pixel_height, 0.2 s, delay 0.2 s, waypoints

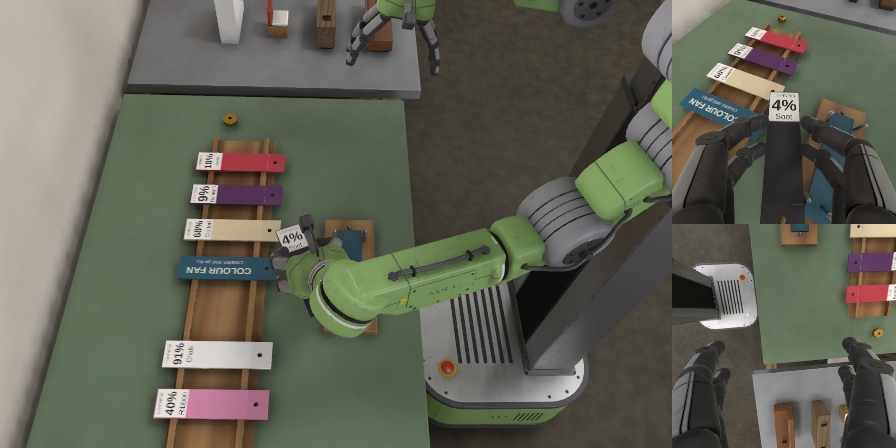R 119 719 821, -10 99 -9, -100 -9 4, 126, tips 18 -74 147, 18 74 147, -18 74 147, -18 -74 147. L -32 847 486, -26 72 64, 93 0 37, 34, tips 18 25 146, 18 -25 146, -18 -28 147, -18 28 147. Base. Camera 931, 2 84 55, 100 -3 0

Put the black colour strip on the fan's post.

R392056212500500500500r500500500 L323249084500535499501t500500500i500500500m500516496r500484496 B500500500
